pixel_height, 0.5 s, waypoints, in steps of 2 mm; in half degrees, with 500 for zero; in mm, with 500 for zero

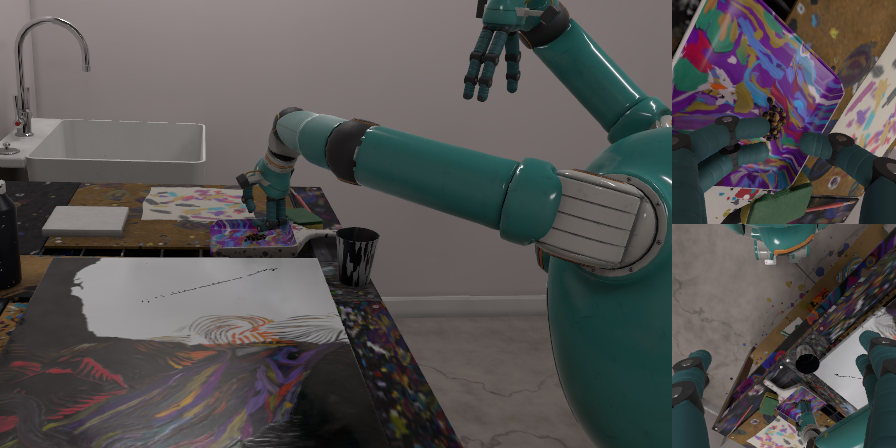R 262 136 1122, 0 100 0, -57 0 -82, 126, tips 0 -75 146, 12 74 147, -12 74 147. L -131 457 1340, -31 88 35, -58 -47 67, 23, tips 0 21 129, 12 -19 131, -12 -19 131. Camera 1369, 2 32 95, 100 -7 0

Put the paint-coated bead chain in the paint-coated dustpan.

R494086616 L263190488500500500555t500528516i500472515m500472515
